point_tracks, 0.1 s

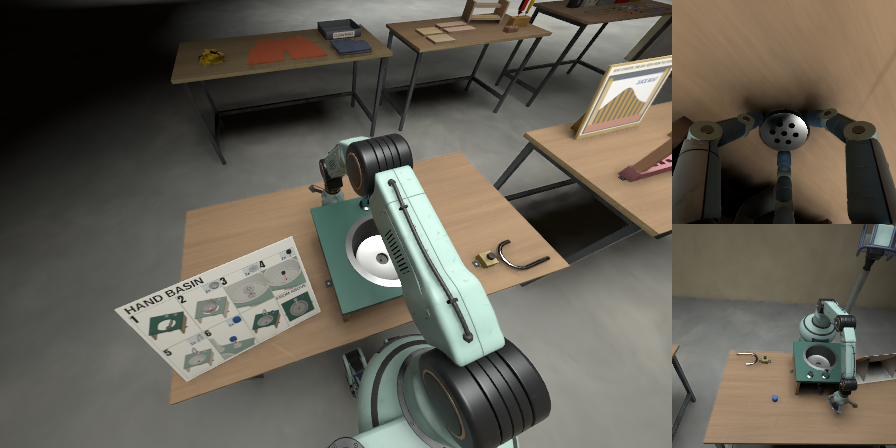R -12 -44 958, 0 57 82, 80 -49 34, 56, tips 0 -36 147, 31 18 147, -32 18 147. Base. Camera 784, 0 -57 -83
0: (331.8, 193.6, 0.860)
1: (325.0, 217.0, 0.945)
2: (339.3, 208.6, 0.971)
3: (0.000, -0.036, 0.147)
4: (0.031, 0.018, 0.147)
5: (-0.032, 0.018, 0.147)
base: (0.000, 0.000, 0.000)

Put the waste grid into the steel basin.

0: (331.8, 193.7, 0.860)
1: (326.6, 216.1, 0.948)
2: (337.8, 209.5, 0.969)
3: (0.000, -0.032, 0.145)
4: (0.024, 0.014, 0.145)
5: (-0.024, 0.014, 0.145)
